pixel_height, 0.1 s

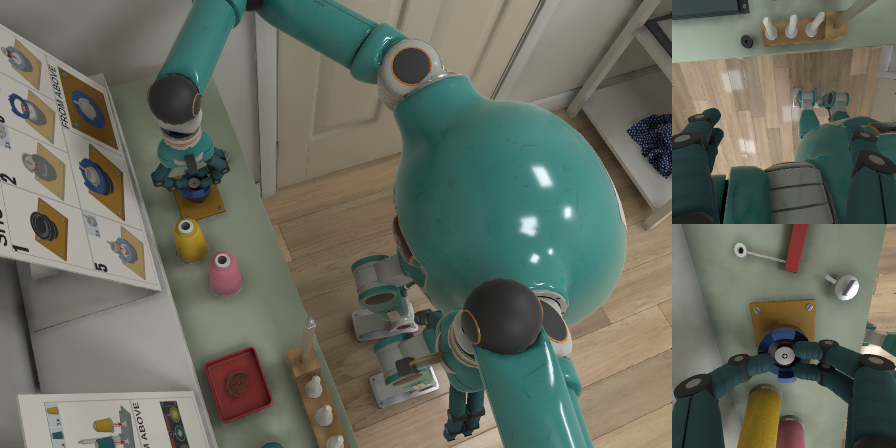R -168 942 545, 0 100 -1, 93 0 37, 20, tips 0 -20 129, 12 17 131, -12 17 130. L 205 756 174, 0 100 0, -26 0 97, 126, tips 0 75 145, 12 -74 147, -12 -74 147. Base. Camera 989, 8 89 45, 100 -9 0

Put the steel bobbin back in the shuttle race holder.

R193182048500500500499t500502501i500499500m500499500 B500500500
